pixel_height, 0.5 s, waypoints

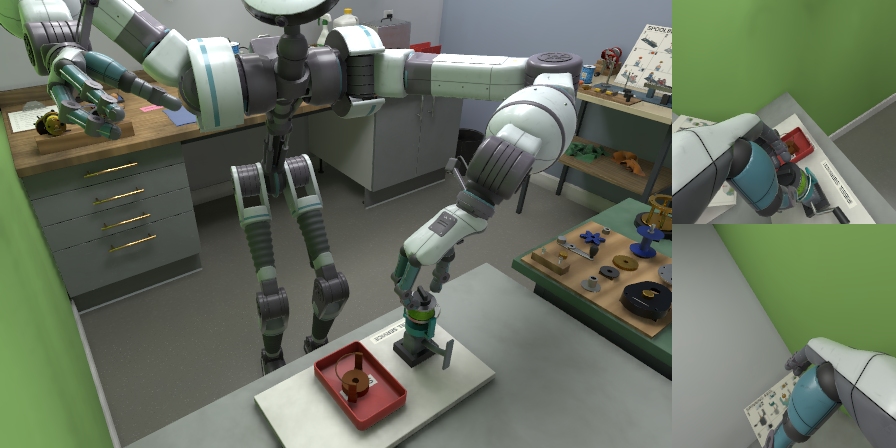R -263 216 624, 89 38 -26, -20 -19 -96, 119, tips 21 -14 152, 30 130 154, 6 130 155. L 154 562 649, 0 100 1, 84 -1 54, 39, tips 22 -28 153, 34 -87 155, 9 -88 155. Base. Camera 735, 0 54 84, 100 0 0

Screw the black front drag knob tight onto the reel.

R142109518500500500500t500500500i500500500m500500500 L422290172499426500501t500500500i500499500m500501500 B500500500
